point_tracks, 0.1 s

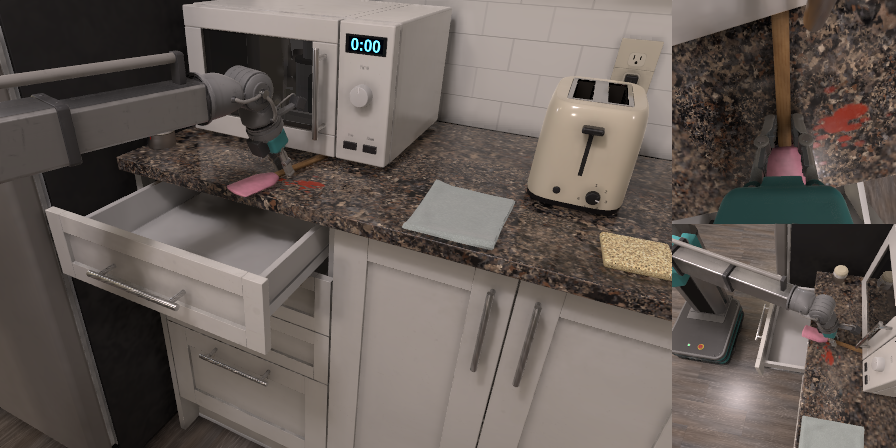R -105 -111 998, 24 62 74, 78 32 -53, 15. Camera 1318, 3 -87 -49
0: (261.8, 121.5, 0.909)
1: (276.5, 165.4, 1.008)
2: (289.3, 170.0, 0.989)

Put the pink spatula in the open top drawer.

0: (252.0, 124.5, 0.893)
1: (270.6, 170.0, 0.987)
2: (278.0, 172.7, 0.976)
